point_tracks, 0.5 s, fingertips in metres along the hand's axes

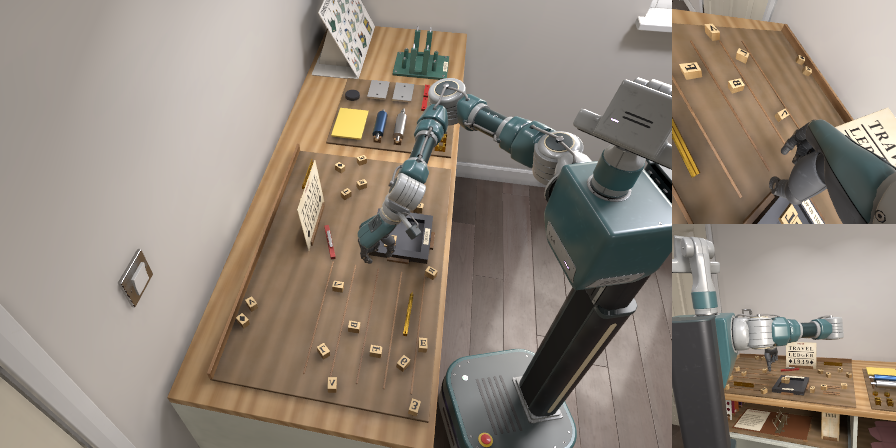R 113 86 1364, 22 61 76, -95 31 2, 22, tips 14 21 124, 15 73 126, 7 43 74, -10 40 66, -22 39 59. Base. Camera 2030, -2 -66 -75
0: (370.5, 228.2, 1.273)
1: (385.6, 253.2, 1.364)
2: (370.3, 258.1, 1.365)
3 thumb: (0.014, 0.021, 0.124)
4 index: (0.015, 0.073, 0.126)
5 middle: (0.007, 0.043, 0.074)
6 ring: (-0.010, 0.040, 0.066)
7 little: (-0.022, 0.039, 0.059)
base: (0.000, 0.000, 0.000)

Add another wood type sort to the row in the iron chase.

0: (351.9, 274.4, 1.181)
1: (367.1, 288.8, 1.286)
2: (355.2, 300.7, 1.277)
3 thumb: (0.015, 0.022, 0.124)
6 ring: (-0.010, 0.040, 0.065)
7 little: (-0.021, 0.040, 0.059)
